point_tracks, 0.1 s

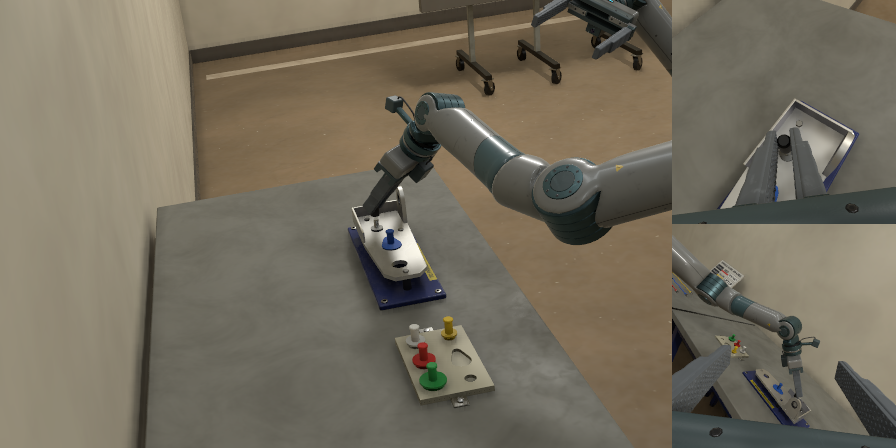R 449 -365 1747, -66 46 -60, -74 -53 41, 128. L 73 -40 1726, -40 57 72, 62 -41 67, 16. Base. Camera 817, -12 -89 -43
0: (596.8, 14.7, 1.819)
1: (599.6, 51.6, 1.717)
2: (534.9, 17.8, 1.778)
10: (402.1, 163.2, 1.640)
11: (378.9, 198.2, 1.738)
12: (367.9, 205.6, 1.714)
base: (0.000, 0.000, 0.000)

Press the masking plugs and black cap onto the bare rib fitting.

0: (596.8, 14.8, 1.819)
1: (599.6, 51.7, 1.717)
2: (534.9, 17.8, 1.778)
10: (402.9, 169.6, 1.645)
11: (377.3, 205.7, 1.737)
12: (371.1, 209.9, 1.724)
